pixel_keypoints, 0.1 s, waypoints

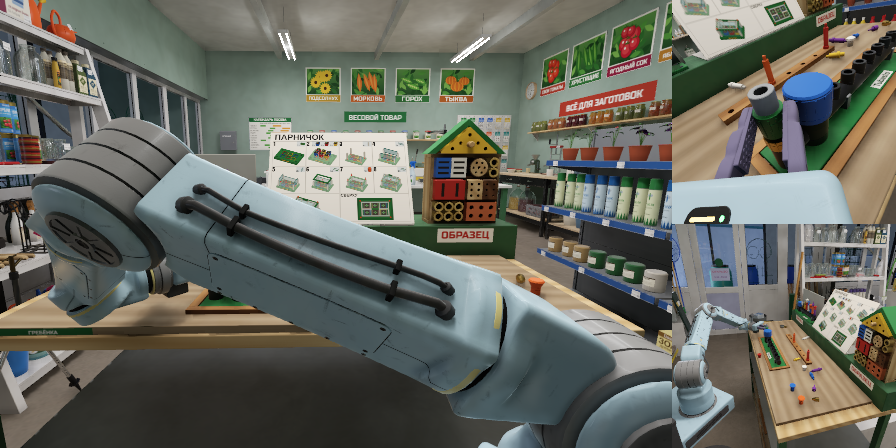R -226 64 659, 68 -17 71, 73 13 -67, 26. Base. Camera 288, 0 -98 -18

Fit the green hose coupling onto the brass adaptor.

R309590501373561497383566506 B500500500
